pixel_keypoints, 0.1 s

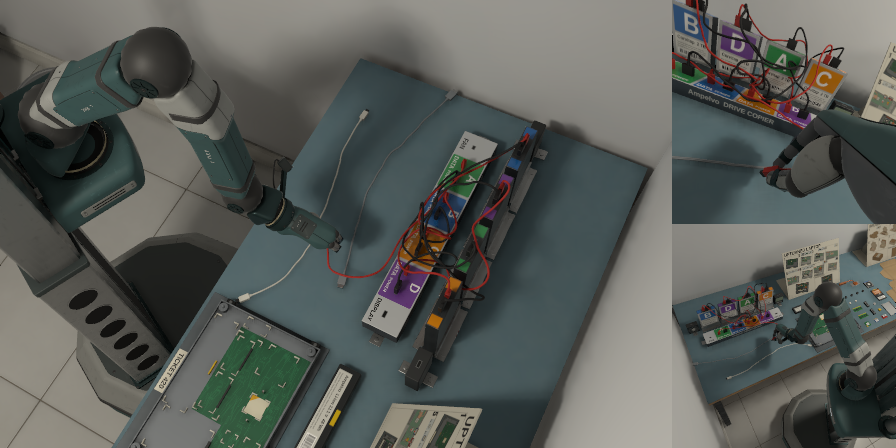R -4 29 1532, 35 20 92, 76 51 -40, 0, tips 15 35 125, 16 54 126, 6 44 65. Base. Camera 1431, -7 -44 -89

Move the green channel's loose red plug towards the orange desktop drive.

R477496492487516494496523495t500508498i501493498m500500501 B500500500
